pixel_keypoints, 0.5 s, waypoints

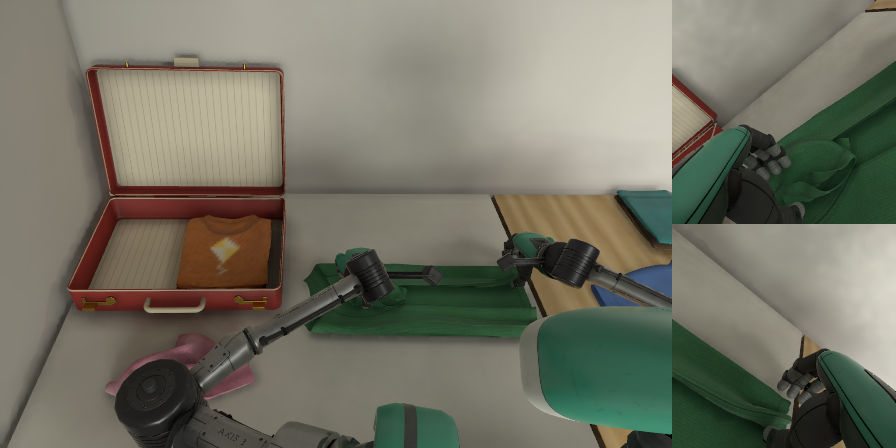R 357 95 1047, -4 59 80, -3 -81 59, 41, tips 15 19 125, 21 75 126, 4 74 125, -13 74 122, -28 77 109. L 53 126 985, -4 66 75, 4 75 -65, 41, tips 15 -19 124, 21 -75 125, 4 -75 125, -13 -75 122, -28 -77 109. Base. Camera 769, 4 -76 -65

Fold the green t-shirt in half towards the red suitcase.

R692503516679583497671552501t500500500i500500500m500500500r500500500l500500500 L531528512528614499526581500t500500500i500500500m500500500r500500500l500499500 B500500500
